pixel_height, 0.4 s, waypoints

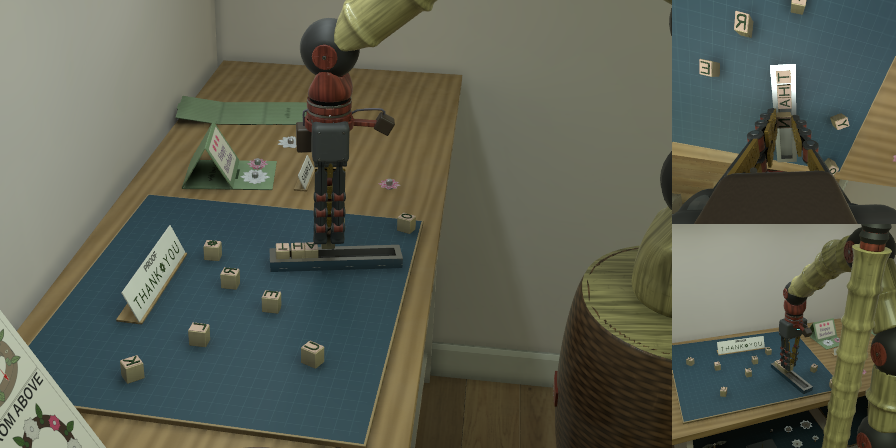R -5 736 1379, 0 100 0, -7 0 100, 23. Base. Camera 811, 0 47 88, 100 -1 0

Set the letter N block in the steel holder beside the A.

R328228069500500500496
